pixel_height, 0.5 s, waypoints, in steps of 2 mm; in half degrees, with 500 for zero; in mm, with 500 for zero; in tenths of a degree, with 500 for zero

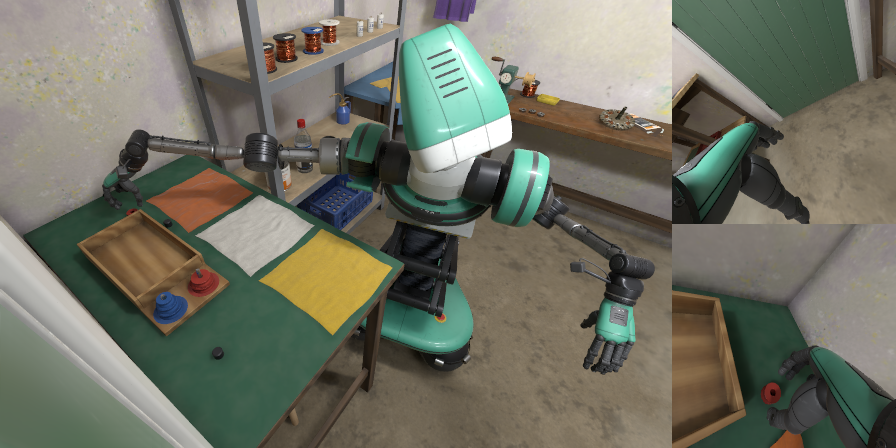R -651 656 805, 0 100 0, -100 0 -8, 49, tips 15 15 124, 24 78 125, 6 79 125, -10 41 66, -22 39 59. L 622 804 411, 0 100 0, 39 0 92, 96, tips 15 12 123, 21 -106 124, 4 -106 125, -13 -107 122, -28 -104 102. Base. Camera 1488, -1 68 73, 100 1 0

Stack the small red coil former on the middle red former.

R132211396500505500499t500500500i500500500m500499500r500500500l500500500 L586344342 B500500500
